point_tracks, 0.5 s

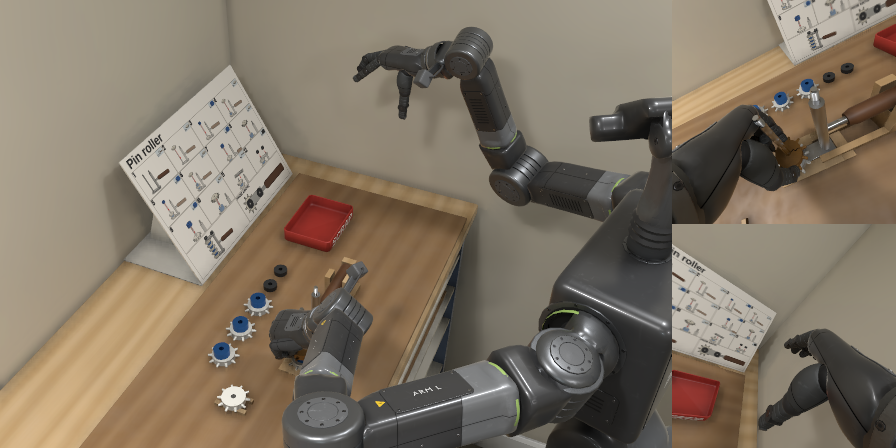R 89 -255 1508, -31 55 78, -72 -67 19, 96, tips 15 -12 123, 21 106 124, 4 106 125, -13 107 122, -28 104 102. L -61 217 1365, 9 58 81, 92 27 -30, 24, tips 15 -19 125, 15 -72 126, 6 -44 74, -10 -40 66, -21 -39 60. Base. Camera 1100, 1 -77 -64
0: (403.0, 49.2, 1.415)
1: (401.7, 112.4, 1.497)
2: (358.6, 74.9, 1.519)
3: (0.015, -0.012, 0.123)
4: (0.021, 0.106, 0.124)
5: (0.004, 0.106, 0.125)
6: (-0.013, 0.107, 0.122)
7: (-0.028, 0.104, 0.102)
10: (291.4, 312.0, 1.268)
11: (312.0, 348.6, 1.359)
12: (289.9, 340.9, 1.372)
13: (0.015, -0.019, 0.125)
14: (0.015, -0.072, 0.126)
15: (0.006, -0.044, 0.074)
16: (-0.010, -0.040, 0.066)
17: (-0.021, -0.039, 0.060)
base: (0.000, 0.000, 0.000)

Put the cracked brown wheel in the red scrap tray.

0: (402.7, 49.3, 1.415)
1: (401.4, 112.4, 1.498)
2: (358.4, 75.0, 1.519)
10: (291.1, 305.8, 1.258)
11: (307.9, 341.8, 1.351)
12: (293.5, 336.8, 1.360)
13: (0.017, -0.044, 0.118)
14: (0.018, -0.046, 0.118)
15: (0.006, -0.044, 0.068)
16: (-0.010, -0.040, 0.060)
17: (-0.020, -0.039, 0.055)
